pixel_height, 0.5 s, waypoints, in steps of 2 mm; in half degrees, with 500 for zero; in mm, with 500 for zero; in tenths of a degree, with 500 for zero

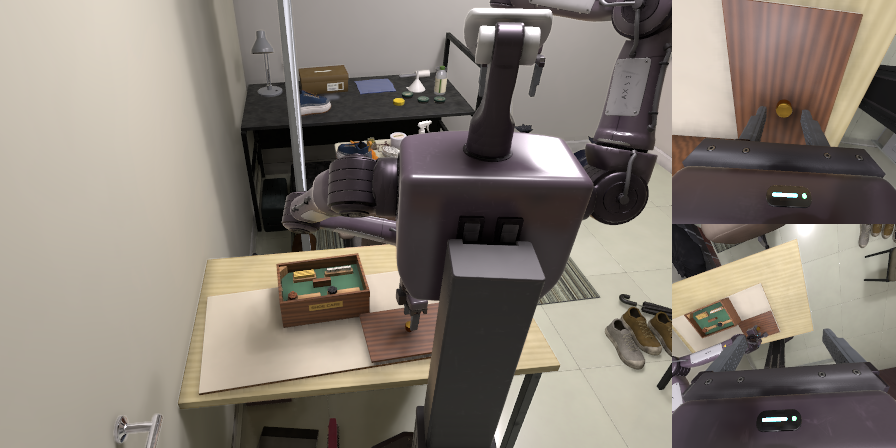R 406 421 1096, 0 100 0, 100 0 -10, 110. L 181 1005 889, 0 100 0, 17 0 -99, 50. Base. Camera 1878, -2 60 80, 100 3 0

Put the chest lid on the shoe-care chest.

R506090728500500500500 L409325420501500500483 B500500500
